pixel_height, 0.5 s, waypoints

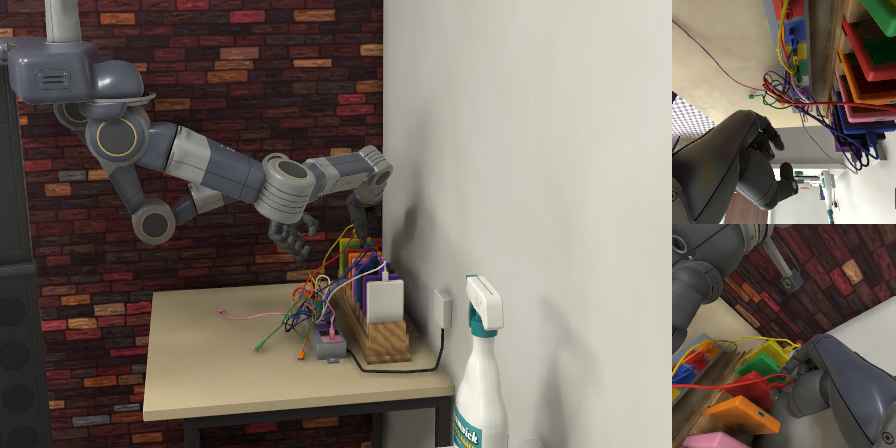R 53 554 1941, 11 98 17, -22 -14 96, 5, tips 15 32 124, 16 61 125, 7 44 74, -10 40 66, -21 39 60. L -57 534 1831, 52 1 -85, 34 -92 19, 8, tips 17 -31 106, 18 -64 108, 7 -44 75, -10 -40 66, -21 -39 59. Base. Camera 739, 0 26 97, 100 1 0

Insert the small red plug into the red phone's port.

R361236184500500500495t500508500i501494501m500500500r500500499l499500499 L310241205t500501500i500500500m500500500r500500500l500500500 B500500500
